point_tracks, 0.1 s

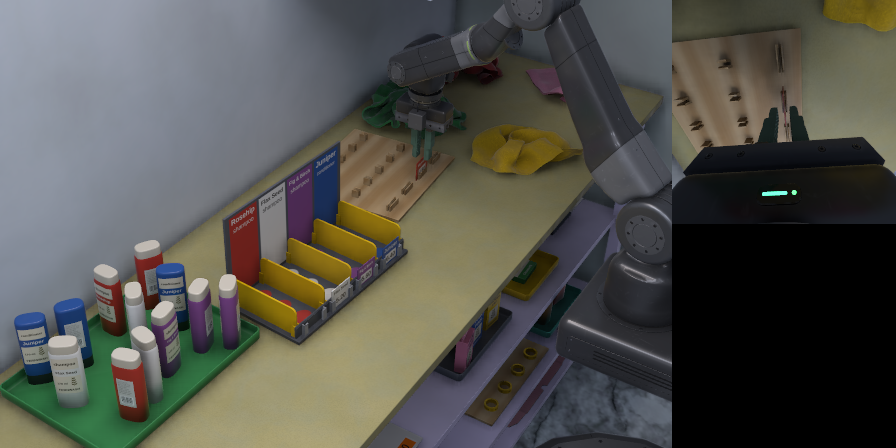R 182 -152 2195, 0 81 58, 87 29 -40, 16. Base. Camera 1212, 0 -82 -58
0: (424.0, 100.8, 2.125)
1: (413.5, 148.9, 2.202)
2: (428.8, 153.2, 2.187)
base: (0.000, 0.000, 0.000)

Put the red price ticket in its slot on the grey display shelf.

0: (424.0, 107.3, 2.133)
1: (413.5, 154.9, 2.210)
2: (428.7, 159.3, 2.196)
